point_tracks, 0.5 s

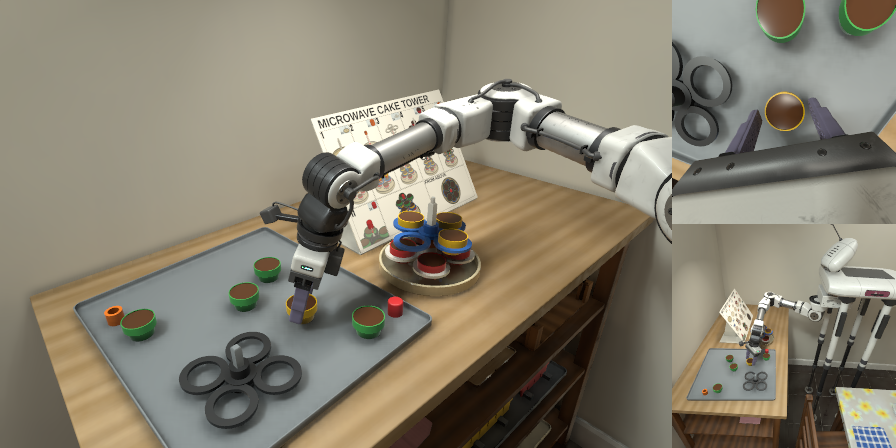R -56 128 728, -22 85 48, 16 -46 87, 66. Base. Camera 482, -4 -89 -46
0: (315.8, 240.3, 0.670)
1: (294.9, 316.6, 0.690)
2: (306.9, 285.0, 0.765)
base: (0.000, 0.000, 0.000)

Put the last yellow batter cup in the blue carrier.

0: (316.3, 238.8, 0.670)
1: (296.8, 311.4, 0.698)
2: (305.9, 286.9, 0.757)
